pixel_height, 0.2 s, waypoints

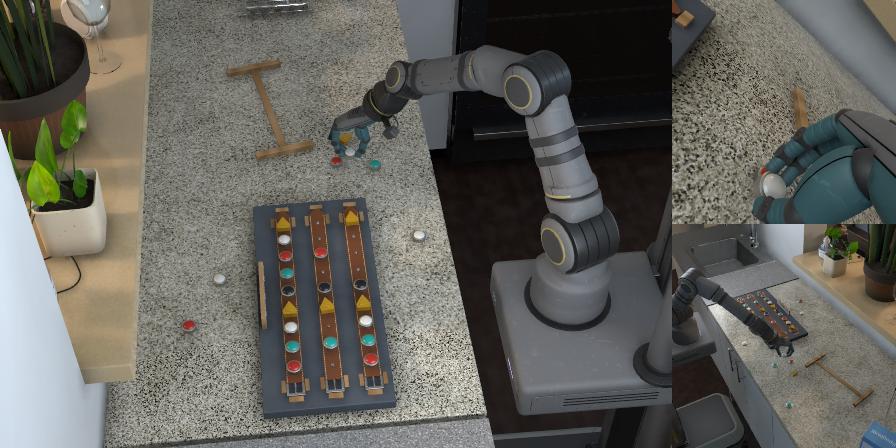R -11 1432 1573, 0 100 0, -96 0 28, 18, tips 13 24 104, 20 55 105, 5 55 105. Base. Camera 1481, -2 72 69, 100 3 0

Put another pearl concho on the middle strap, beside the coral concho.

R340172056500492500486t501512497i499493498m500495499 B500500500
